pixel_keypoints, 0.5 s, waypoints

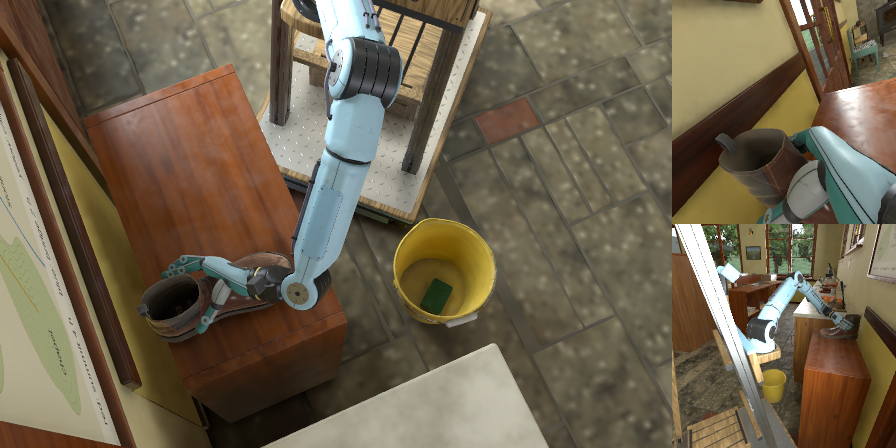R -276 139 1484, -76 60 25, -55 -80 25, 96, tips 15 -13 123, 21 105 125, 4 107 125, -12 107 121, -28 104 102. Camera 2402, 2 -31 -95

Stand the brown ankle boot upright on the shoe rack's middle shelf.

R385562500355659500323581500t500503501i500500500m500499500r500499500l500500500
